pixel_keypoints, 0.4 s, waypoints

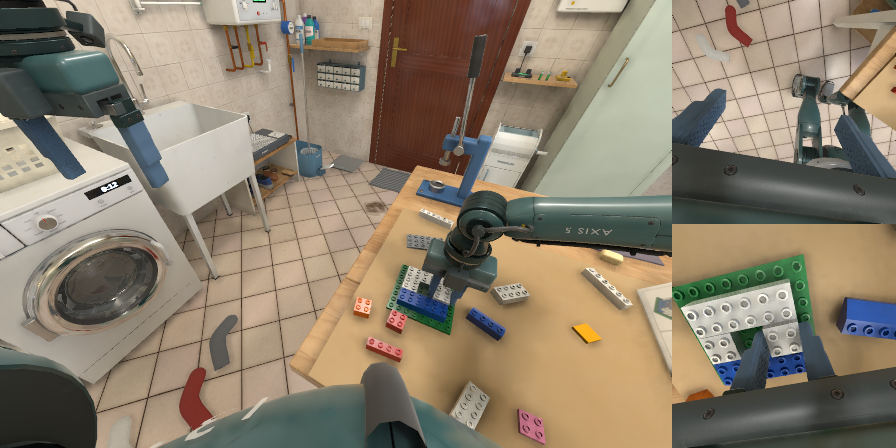R 219 144 507, 0 75 66, 90 30 -33, 30. L -274 -64 303, 0 75 66, 99 11 -12, 110. Base. Camera 488, 0 -75 -66

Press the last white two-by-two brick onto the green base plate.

R622550513598604501609609522 L198245500 B500500500
